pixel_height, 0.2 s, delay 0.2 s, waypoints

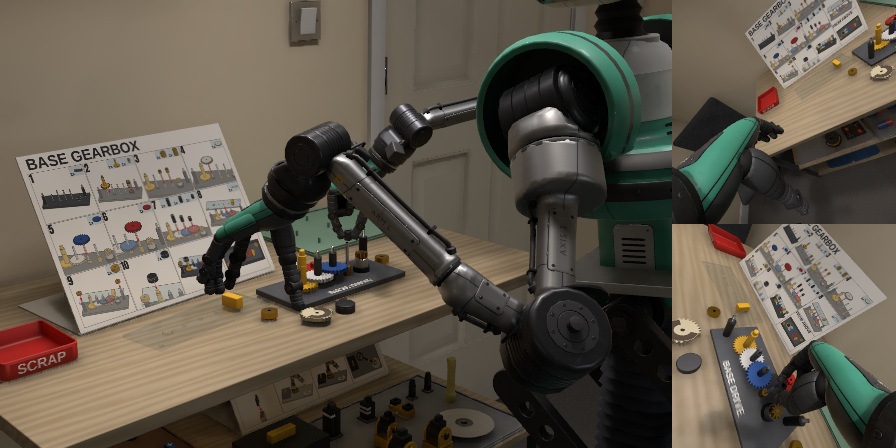R 18 483 1612, -3 100 1, -99 -3 14, 3, tips 16 33 124, 16 57 126, 6 44 65, -10 42 58, -22 41 53. L -95 406 1099, 0 100 0, 80 0 -59, 96, tips 15 12 123, 21 -106 124, 4 -106 125, -13 -107 122, -28 -104 102. Base. Camera 580, 0 28 96, 100 0 0

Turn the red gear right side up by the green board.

R373233107500528500497t500506498i501494498m500500500r500500500l500500500 L260290174 B500500500
